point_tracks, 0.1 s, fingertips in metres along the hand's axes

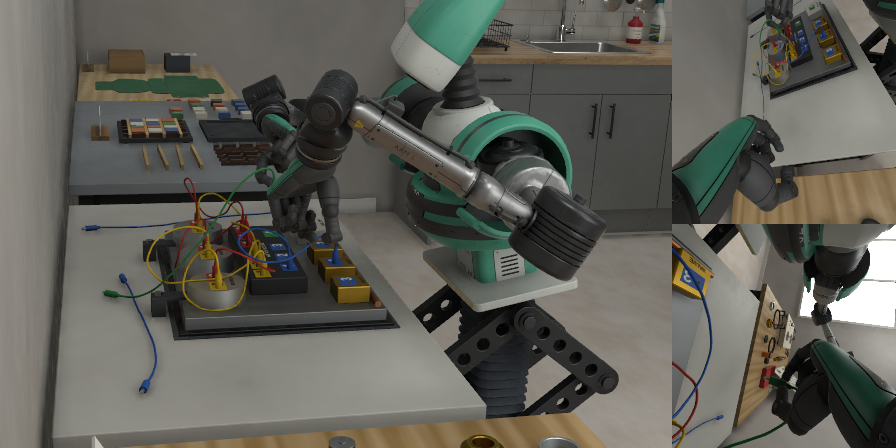R -105 -61 1705, -37 77 -52, 89 13 -44, 1, tips 18 34 106, 19 56 108, 7 45 64, -10 42 57, -21 42 52. L -22 30 1355, 14 98 16, 54 7 -84, 11, tips 17 -28 106, 17 -66 108, 6 -43 74, -10 -41 66, -21 -39 60. Base. Camera 680, 4 -96 -29
0: (300.2, 134.4, 1.766)
1: (266.9, 185.9, 1.709)
2: (277.7, 187.4, 1.700)
3 thumb: (0.018, 0.034, 0.106)
4 index: (0.019, 0.056, 0.108)
5 middle: (0.007, 0.045, 0.064)
6 ring: (-0.010, 0.042, 0.057)
7 little: (-0.021, 0.042, 0.052)
10: (305.6, 156.7, 1.335)
11: (324.8, 246.8, 1.342)
12: (312.4, 244.8, 1.368)
13 thumb: (0.017, -0.028, 0.106)
14 index: (0.017, -0.066, 0.108)
15 middle: (0.006, -0.043, 0.074)
16 ring: (-0.010, -0.041, 0.066)
17 little: (-0.021, -0.039, 0.060)
base: (0.000, 0.000, 0.000)

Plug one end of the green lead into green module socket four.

0: (300.1, 133.9, 1.770)
1: (267.1, 185.1, 1.712)
2: (277.4, 186.5, 1.704)
3 thumb: (0.019, 0.039, 0.104)
4 index: (0.020, 0.051, 0.106)
5 middle: (0.007, 0.045, 0.063)
7 little: (-0.022, 0.042, 0.052)
10: (305.6, 154.8, 1.339)
11: (324.8, 244.8, 1.345)
12: (312.4, 242.9, 1.371)
15 middle: (0.006, -0.044, 0.074)
base: (-0.004, -0.020, 0.000)
